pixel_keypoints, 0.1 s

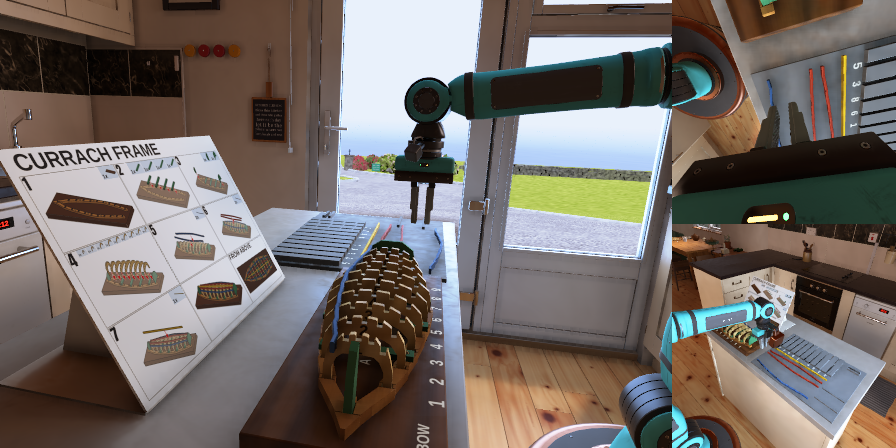R 170 -13 907, -3 97 22, -97 -8 21, 15. Camera 309, 3 -97 -23

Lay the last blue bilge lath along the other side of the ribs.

R597407564600493564583490564
